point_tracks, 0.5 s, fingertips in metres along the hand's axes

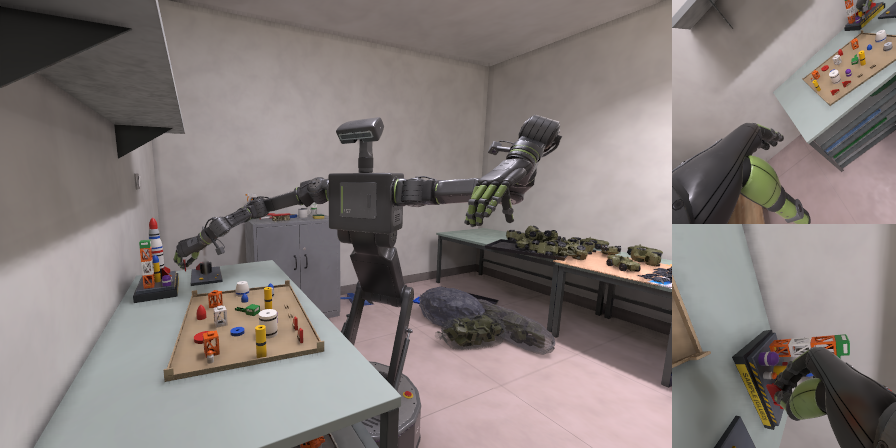R -608 165 1233, -40 72 57, -79 4 -61, 0, tips 15 41 123, 23 54 125, 6 53 125, -10 43 56, -22 42 51. L 353 -12 698, -1 99 15, 94 -4 34, 96, tips 15 12 123, 21 -106 124, 4 -106 125, -13 -107 122, -28 -104 102. Base. Camera 459, 0 -99 -15
0: (188.4, 243.7, 1.165)
1: (187.1, 263.6, 1.239)
2: (181.7, 264.2, 1.227)
3 thumb: (0.015, 0.041, 0.123)
4 index: (0.023, 0.054, 0.125)
5 middle: (0.006, 0.053, 0.125)
6 ring: (-0.010, 0.043, 0.056)
7 little: (-0.022, 0.042, 0.051)
10: (494.2, 164.5, 0.680)
11: (508.5, 217.0, 0.718)
12: (469.6, 218.9, 0.678)
13 thumb: (0.015, 0.012, 0.123)
14 index: (0.021, -0.106, 0.124)
15 middle: (0.004, -0.106, 0.125)
16 ring: (-0.013, -0.107, 0.122)
17 little: (-0.028, -0.104, 0.102)
base: (0.000, 0.000, 0.000)

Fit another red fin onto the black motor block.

0: (184.1, 242.3, 1.211)
1: (190.3, 260.7, 1.296)
2: (185.1, 260.8, 1.291)
3 thumb: (0.021, 0.084, 0.095)
4 index: (0.018, 0.031, 0.112)
5 middle: (0.004, 0.029, 0.108)
7 little: (-0.021, 0.041, 0.051)
10: (494.3, 164.5, 0.680)
11: (508.6, 217.1, 0.718)
12: (469.7, 218.9, 0.678)
